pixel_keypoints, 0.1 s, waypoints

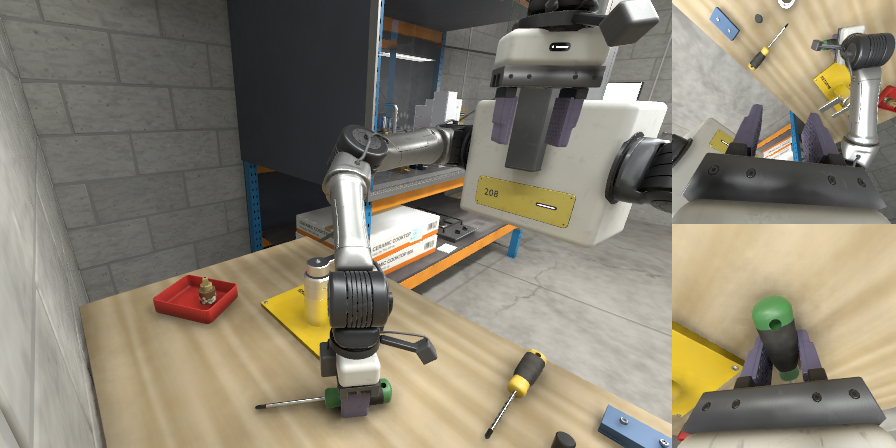R 24 260 479, -2 93 36, 12 36 -92, 33. L 228 -107 373, -2 93 37, -98 -10 18, 50. Base. Camera 426, 2 -93 -36

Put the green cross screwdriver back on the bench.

R517658500511725520519787477 L719186499659362501723366499 B500500500
